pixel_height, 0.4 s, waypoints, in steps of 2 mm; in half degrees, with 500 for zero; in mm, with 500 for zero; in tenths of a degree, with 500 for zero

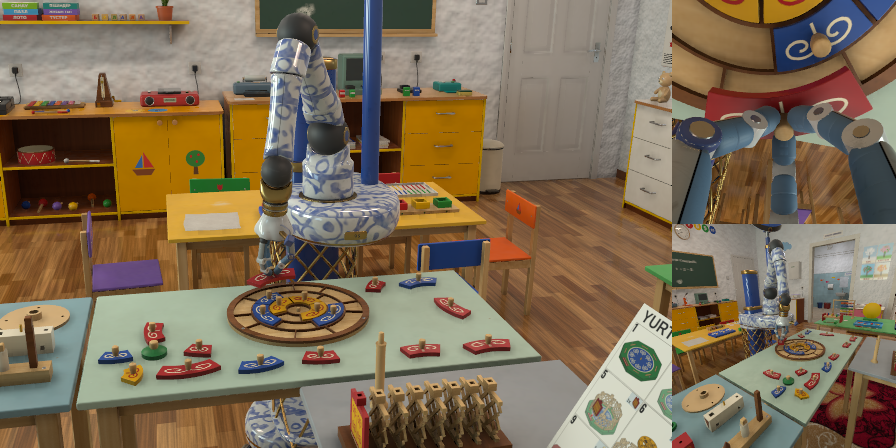R -148 660 1687, -7 99 10, -100 -7 3, 8, tips 0 -12 146, 10 6 146, -11 6 146. Base. Camera 1480, 0 31 95, 100 -1 0

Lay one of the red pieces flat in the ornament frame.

R269274401507504507492t500512494i484491490m516491490 B500500500
